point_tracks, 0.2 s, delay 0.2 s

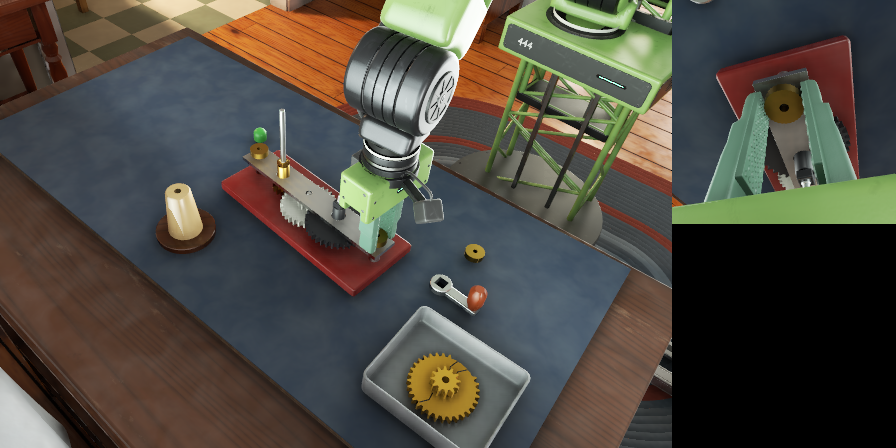R 54 23 723, -5 69 73, -71 49 -51, 27. Camera 606, 5 -69 -73
0: (386.4, 172.1, 0.636)
1: (387.8, 231.7, 0.735)
2: (363.9, 249.6, 0.711)

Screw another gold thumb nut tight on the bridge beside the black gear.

0: (385.4, 172.0, 0.636)
1: (390.4, 239.4, 0.726)
2: (359.7, 241.0, 0.721)
